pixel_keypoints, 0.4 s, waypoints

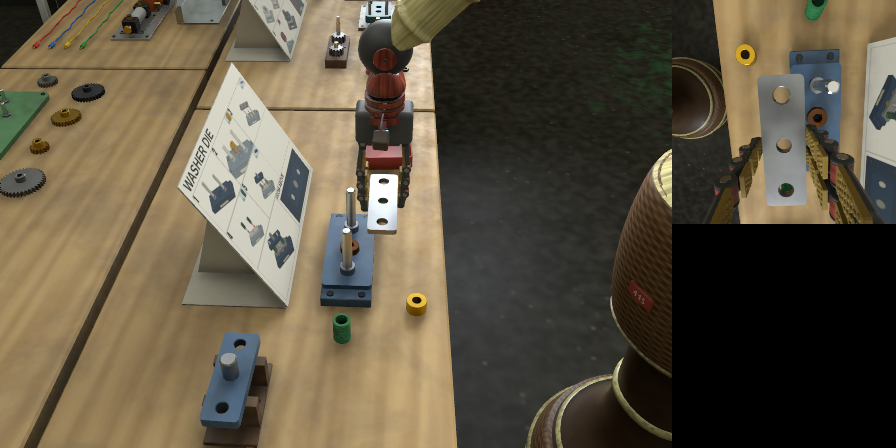R 83 -50 1181, 3 77 64, -100 -3 8, 50. Camera 874, -3 -77 -64

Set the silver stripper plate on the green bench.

R572425545586505542555504541
